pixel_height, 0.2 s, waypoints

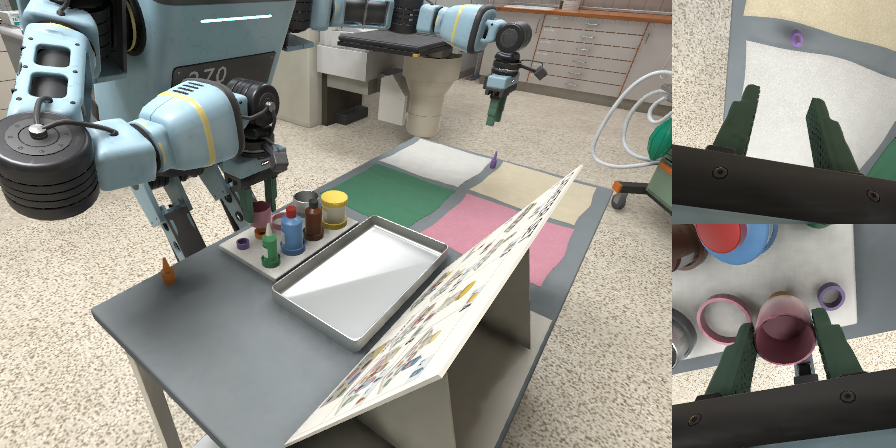R -137 396 661, -1 100 0, -63 -1 -77, 45. L 449 337 1084, 0 100 0, -63 0 -78, 40. Base. Camera 472, 1 54 84, 100 -3 0

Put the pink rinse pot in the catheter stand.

R272203076500500500497 L493118135
